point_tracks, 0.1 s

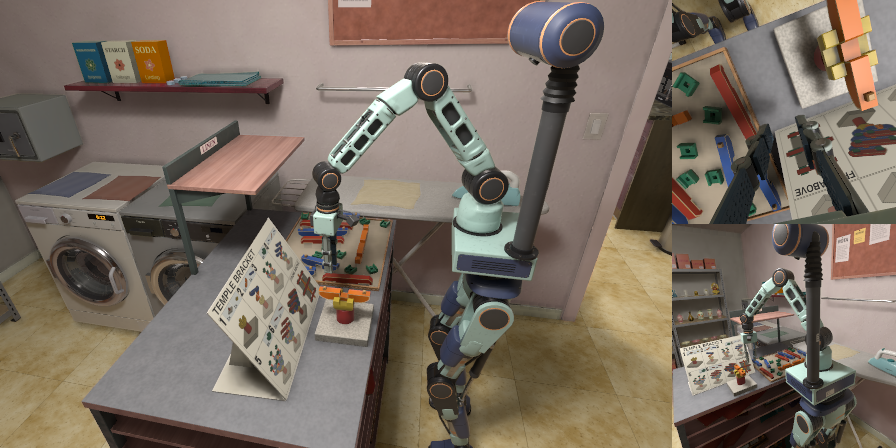R -16 116 1202, 3 87 49, -29 48 -83, 34. Base. Camera 844, -3 -87 -50
0: (328.0, 227.0, 1.143)
1: (332.3, 256.5, 1.224)
2: (326.9, 266.4, 1.180)
base: (0.000, 0.000, 0.000)

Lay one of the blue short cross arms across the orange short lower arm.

0: (326.2, 225.7, 1.203)
1: (330.7, 253.8, 1.285)
2: (324.7, 263.1, 1.241)
